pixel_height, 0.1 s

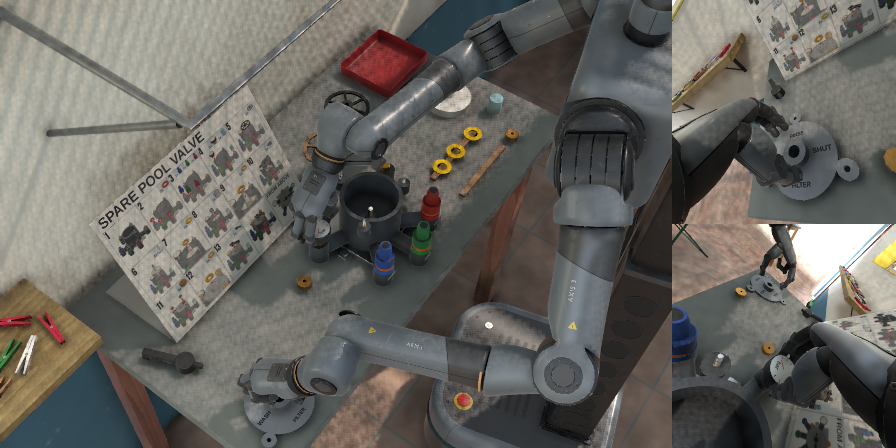R -30 1315 959, 1 100 1, -58 2 -81, 40, tips 17 18 123, 26 76 124, 6 74 124, -14 43 56. L -98 1358 631, 0 100 1, 96 1 -29, 62, tips 17 -8 123, 27 -86 125, 6 -86 125, -13 -40 67. Camera 1407, 0 80 59, 100 0 0

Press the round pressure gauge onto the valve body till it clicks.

R316228091500502500485t507548480i498473492m500476491r500500500 L276391049500500500501t500500501i500500500m500500500r500500500
